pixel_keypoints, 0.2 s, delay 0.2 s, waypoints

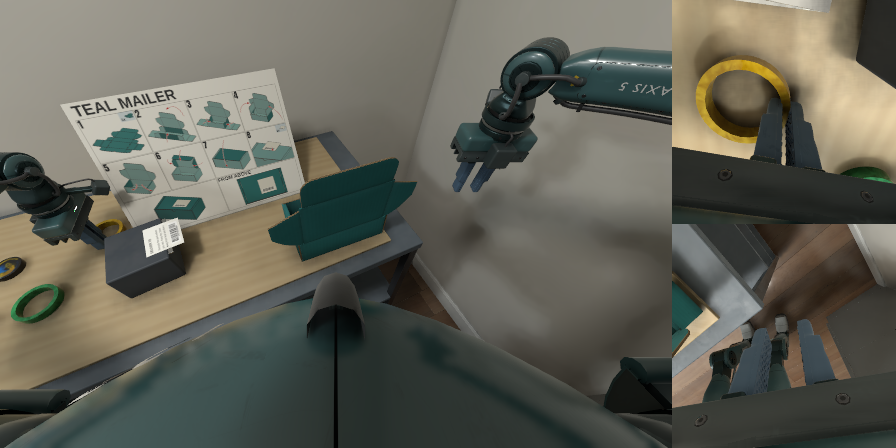R 260 -78 499, -1 61 80, 100 0 1, 26. L -545 41 582, 0 62 79, 30 75 -59, 6. Base. Head 0 52. Camera 512, 0 -62 -79

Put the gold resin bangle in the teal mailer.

R661359500618440500641440500 L182421339240495370241485365 B500500500 E499499
